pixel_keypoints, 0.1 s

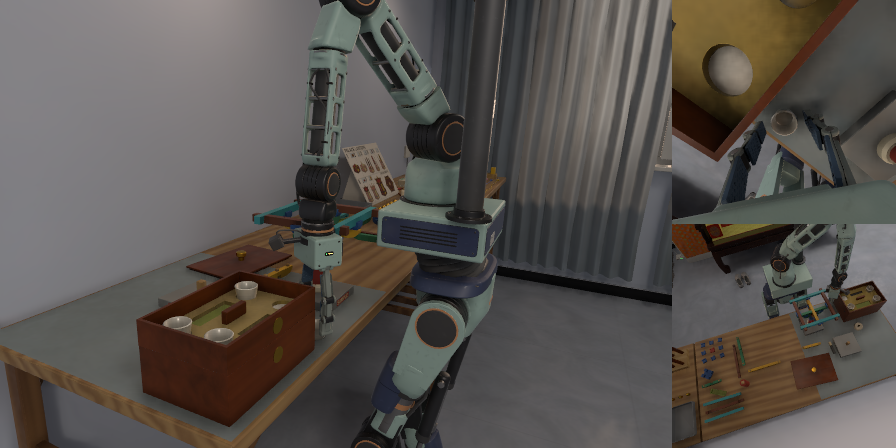R -40 191 958, -2 97 26, -51 -24 83, 67. Base. Camera 1273, 3 -97 -25

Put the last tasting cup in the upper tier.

R480557501490652501470627501 B500500500
